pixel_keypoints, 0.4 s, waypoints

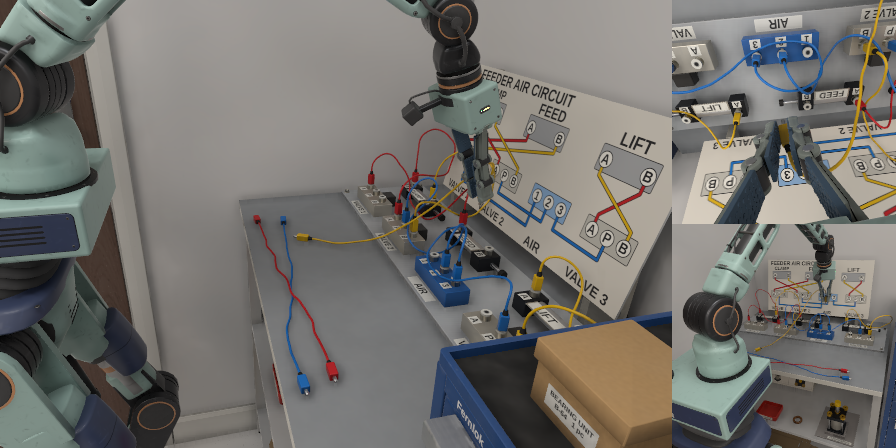R 238 -61 843, 30 79 53, -42 -39 82, 12. Base. Camera 504, 2 -90 -43

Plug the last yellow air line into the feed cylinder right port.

R621390612651469601646462589 B500500500
